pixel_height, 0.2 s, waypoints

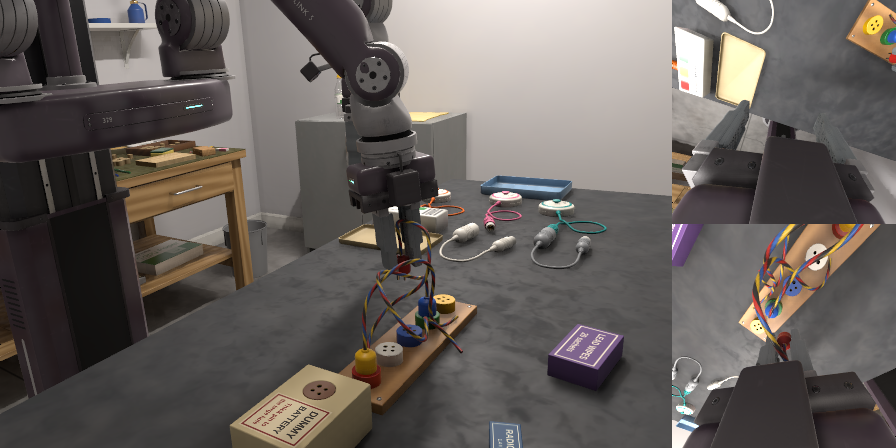R 66 247 654, 9 100 0, -95 9 -30, 21. L 44 158 869, 0 100 0, -38 0 -92, 94. Camera 341, -2 29 96, 100 6 0

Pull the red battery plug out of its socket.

R395265093494454498480 L370155182
